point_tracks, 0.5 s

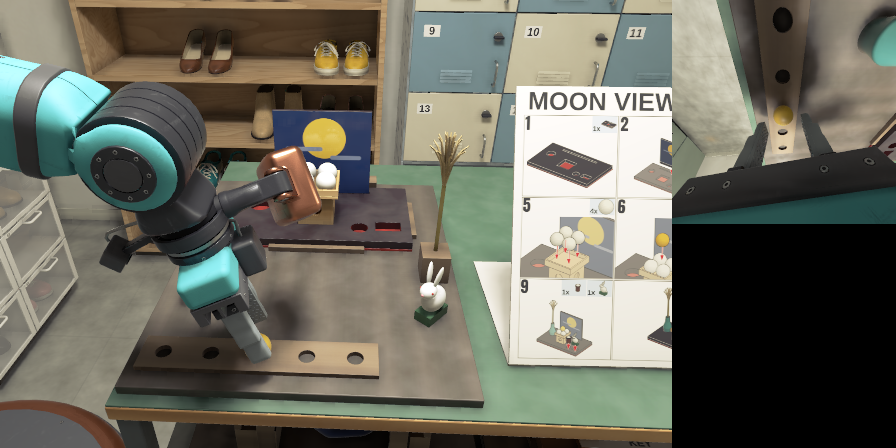R -83 110 539, 32 77 55, -18 -52 83, 47. Camera 433, 0 -85 -53
0: (202.0, 242.5, 0.473)
1: (256.6, 352.8, 0.511)
2: (253.4, 308.2, 0.567)

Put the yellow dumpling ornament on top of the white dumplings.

0: (206.4, 253.7, 0.481)
1: (259.9, 361.4, 0.519)
2: (256.4, 316.6, 0.575)
